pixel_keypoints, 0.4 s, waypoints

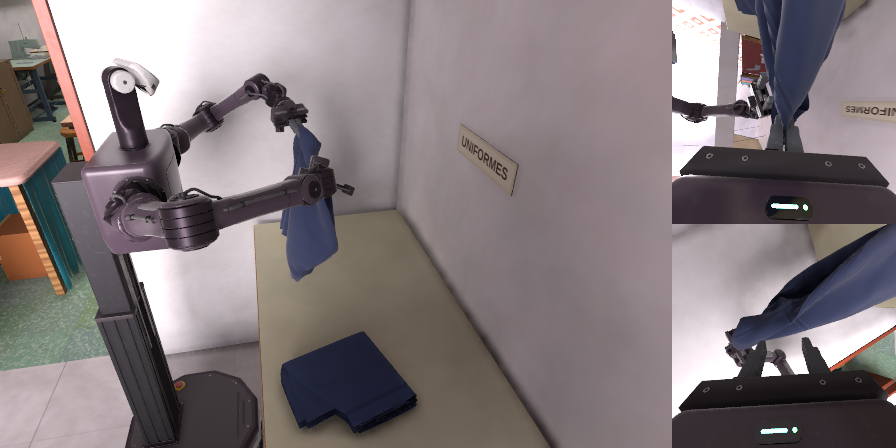R -73 -146 1248, -19 -22 96, -26 95 17, 50. L -105 -280 1336, 46 72 -52, 87 -26 41, 3. Base. Camera 1033, -1 -86 -52

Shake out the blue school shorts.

R480436493479410494469444493 L450331500467363497464364501 B500500500
